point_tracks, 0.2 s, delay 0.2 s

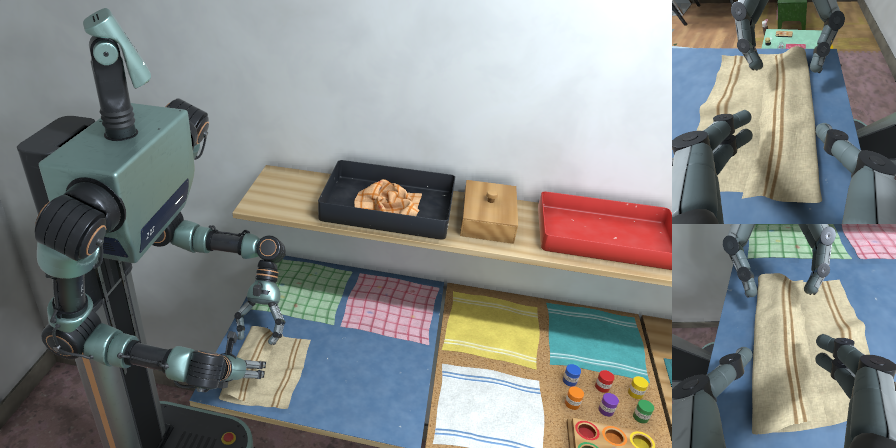R -233 356 1498, 19 19 96, 97 10 -22, 71, tips 0 -45 145, 12 43 147, -12 44 147. L -209 298 1584, -14 97 -19, -97 -10 21, 71, tips 0 45 145, 12 -44 147, -12 -43 147. Base. Camera 1975, 2 -82 -56
0: (224.1, 366.6, 1.383)
1: (225.0, 362.1, 1.508)
2: (259.0, 367.6, 1.489)
3: (0.000, -0.045, 0.145)
4: (0.012, 0.043, 0.147)
5: (-0.012, 0.044, 0.147)
10: (263.4, 290.4, 1.607)
11: (240.0, 333.0, 1.594)
12: (272.4, 337.8, 1.575)
13: (0.000, 0.045, 0.145)
14: (0.012, -0.044, 0.147)
15: (-0.012, -0.043, 0.147)
base: (0.000, 0.000, 0.000)

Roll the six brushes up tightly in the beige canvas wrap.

0: (221.6, 366.2, 1.387)
1: (221.7, 362.3, 1.513)
2: (258.1, 367.8, 1.491)
3: (0.000, -0.048, 0.145)
4: (0.012, 0.047, 0.147)
5: (-0.012, 0.047, 0.147)
10: (260.8, 291.0, 1.608)
11: (236.5, 333.5, 1.598)
12: (271.3, 338.5, 1.576)
13: (0.000, 0.048, 0.145)
14: (0.012, -0.047, 0.147)
15: (-0.012, -0.047, 0.147)
